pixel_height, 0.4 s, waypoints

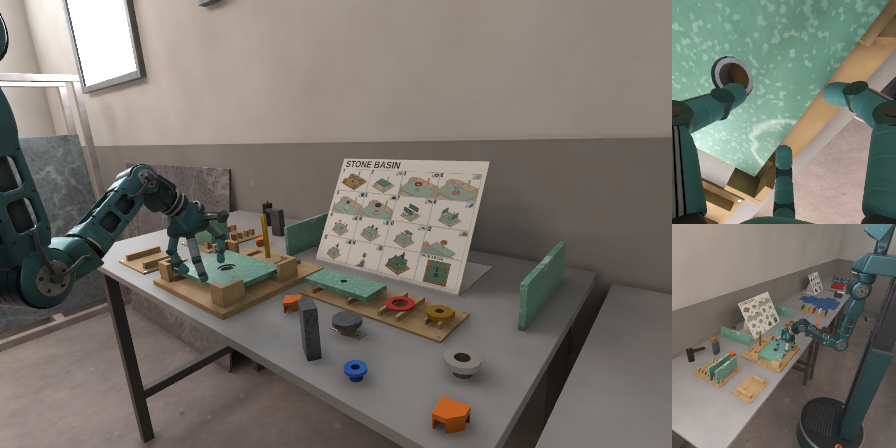R -336 318 865, 11 99 12, -66 16 -74, 79, tips 0 -47 152, 42 24 152, -42 24 152. Base. Camera 383, -2 26 96, 100 7 0

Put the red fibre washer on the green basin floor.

R232251091498519505485t500504500i496497500m504497500
